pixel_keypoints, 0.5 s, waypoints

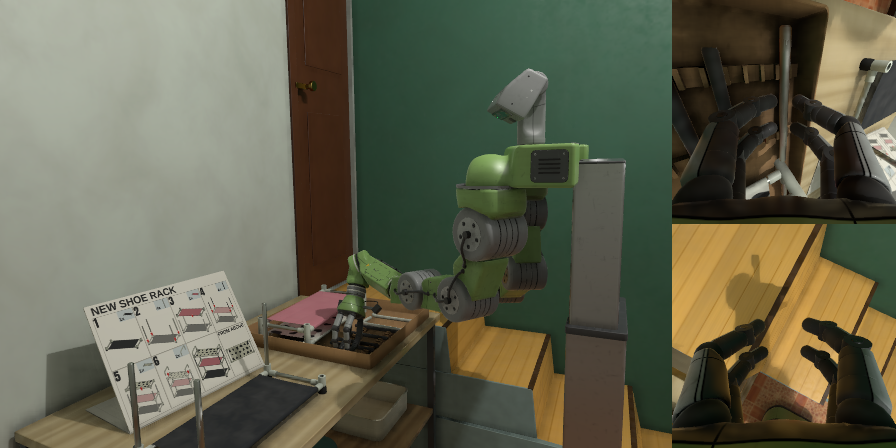R 533 201 1938, 4 74 67, 100 -3 -2, 40, tips 18 -28 147, 18 28 147, -18 28 147, -18 -28 147. L 25 359 1452, -22 92 -32, -44 -38 -81, 15, tips 19 16 146, 18 -15 146, -18 -16 146, -18 15 147. Base. Camera 1373, -3 -99 -14

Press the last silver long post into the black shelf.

R639543500625575500644574500t500500500i500500500m500500500r500500500 L515631496504690498508692493i500499500m500500500r500500500 B500500500
